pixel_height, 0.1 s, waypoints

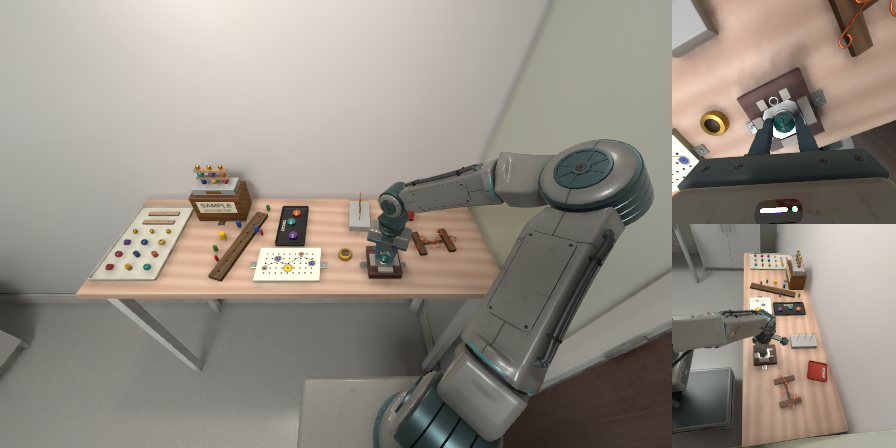R 147 648 497, 0 100 1, 93 0 -36, 31. Head 0 46. Camera 696, 0 72 70, 100 0 0

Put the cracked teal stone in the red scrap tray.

R384255050500499499493 E499500
